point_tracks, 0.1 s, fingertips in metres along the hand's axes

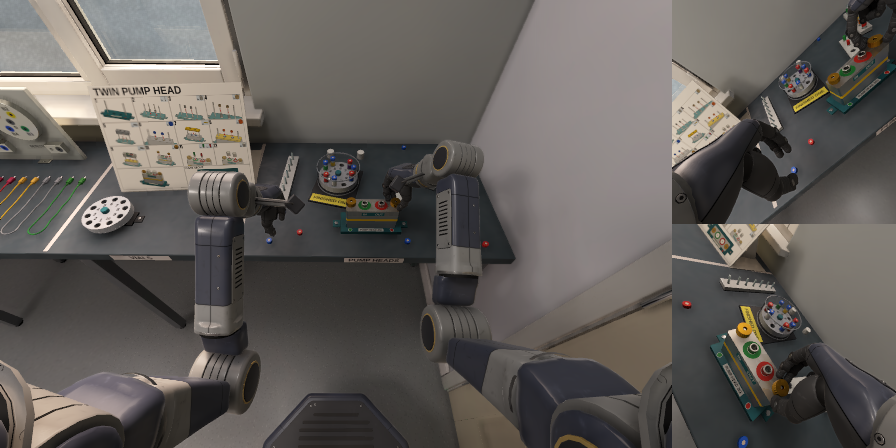R 155 -60 724, 0 62 78, -44 -70 56, 25, tips 15 27 124, 24 67 125, 7 67 125, -10 40 65, -22 39 58. L -140 -2 639, -1 62 78, -14 78 -62, 31, tips 15 -24 124, 24 -70 125, 6 -70 125, -10 -40 66, -21 -39 59. Base. Head 0 52. Camera 636, 0 -61 -79
0: (403.3, 163.8, 0.630)
1: (399.5, 205.9, 0.711)
2: (389.9, 194.5, 0.736)
3 thumb: (0.015, 0.027, 0.124)
4 index: (0.024, 0.067, 0.125)
5 middle: (0.007, 0.067, 0.125)
6 ring: (-0.010, 0.040, 0.065)
7 little: (-0.022, 0.039, 0.058)
10: (263.9, 183.9, 0.545)
11: (271.0, 230.9, 0.623)
12: (277.0, 213.8, 0.655)
13 thumb: (0.015, -0.024, 0.124)
14 index: (0.024, -0.070, 0.125)
15 middle: (0.006, -0.070, 0.125)
16 ring: (-0.010, -0.040, 0.066)
17 little: (-0.021, -0.039, 0.059)
base: (0.000, 0.000, 0.000)
head: (0.001, 0.907)

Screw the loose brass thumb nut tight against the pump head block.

0: (403.7, 163.7, 0.630)
1: (401.1, 203.7, 0.716)
2: (388.3, 196.5, 0.732)
3 thumb: (0.015, 0.031, 0.124)
4 index: (0.024, 0.062, 0.125)
5 middle: (0.007, 0.062, 0.125)
6 ring: (-0.009, 0.041, 0.066)
7 little: (-0.022, 0.039, 0.059)
10: (263.9, 183.9, 0.545)
11: (270.9, 231.0, 0.623)
12: (276.9, 213.8, 0.655)
14 index: (0.024, -0.070, 0.126)
15 middle: (0.007, -0.070, 0.125)
